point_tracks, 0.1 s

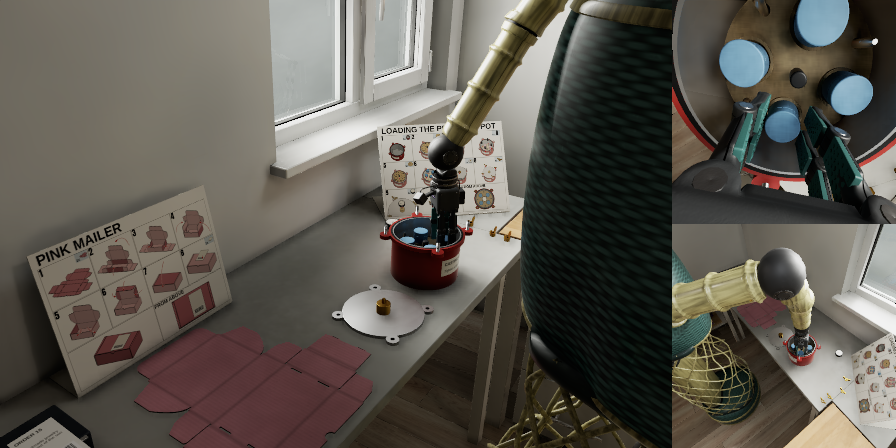R 280 32 1540, 6 90 44, -11 -43 89, 41. Base. Camera 810, 0 -90 -44
0: (443.5, 193.2, 1.487)
1: (445.7, 240.8, 1.513)
2: (439.2, 230.2, 1.567)
base: (0.000, 0.000, 0.000)

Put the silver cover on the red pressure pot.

0: (443.4, 191.6, 1.484)
1: (446.0, 239.9, 1.507)
2: (438.8, 228.0, 1.568)
